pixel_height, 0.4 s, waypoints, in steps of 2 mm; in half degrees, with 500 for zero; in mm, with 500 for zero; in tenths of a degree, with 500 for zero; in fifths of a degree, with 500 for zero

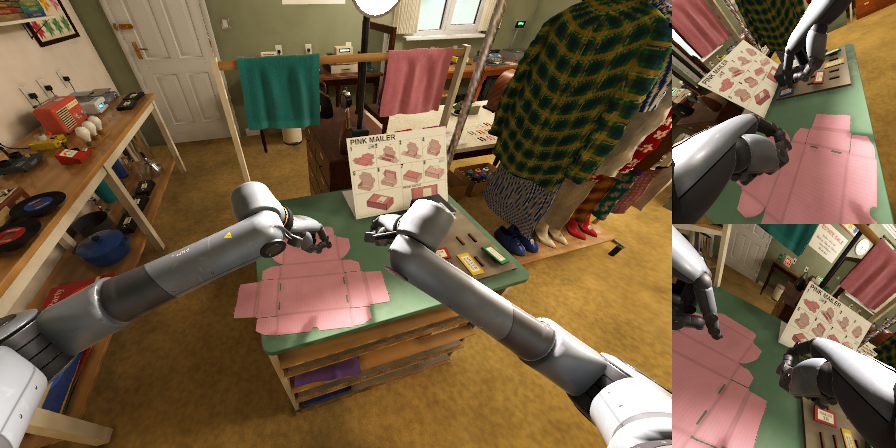R 114 475 418, -9 100 4, -2 -4 100, 0, tips 35 77 95, 30 110 121, 6 40 65, -13 38 60. L -64 480 400, 3 99 -11, -59 -7 -81, 0, tips 35 -77 94, 29 -107 123, 6 -40 65, -13 -38 60. Base. Head -6 43. Camera 1454, 0 68 73, 100 0 0

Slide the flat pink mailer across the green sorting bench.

R369283440500497500500t500500500i500500500m500500500r500500500 L296286439500496499500t500501500i500496498m500500500r500500500 B500500500 E501500
